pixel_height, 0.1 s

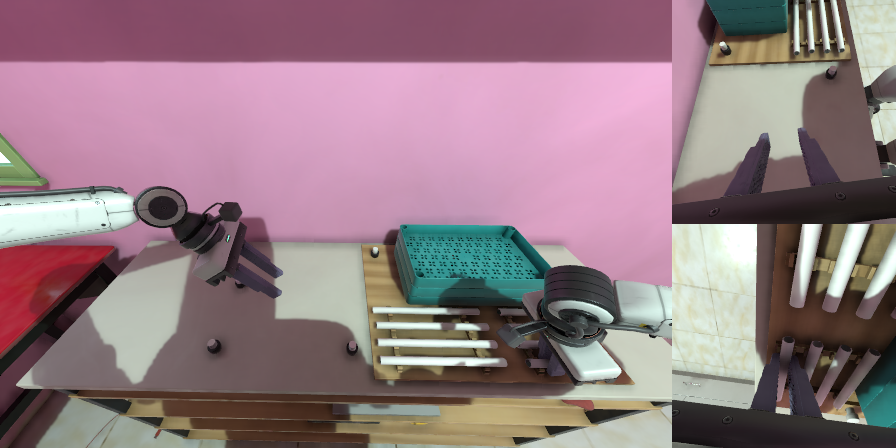R 424 492 165, 42 91 -1, 2 0 100, 13. L -137 420 304, 53 85 7, 13 0 -99, 42. Base. Head 0 40. Camera 519, 0 64 77, 100 0 0

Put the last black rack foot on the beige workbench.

R550362026500500500487 L295269103500495500500 B500500500
